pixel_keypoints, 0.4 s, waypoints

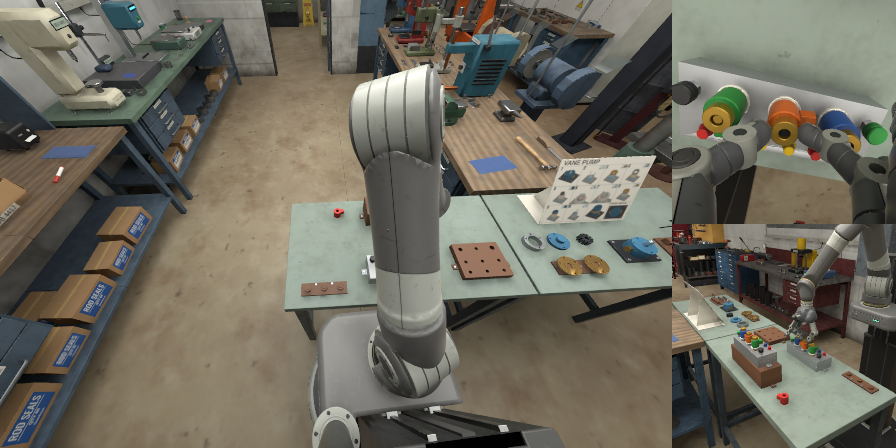R 258 100 842, 0 59 81, 97 -19 14, 23, tips 0 -24 175, 30 102 174, 0 22 178, -30 103 173. Base. Camera 867, 0 -59 -81

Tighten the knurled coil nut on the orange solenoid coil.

R576513501562545493572533509t500496500i500500500m500502500r500504497 B500500500
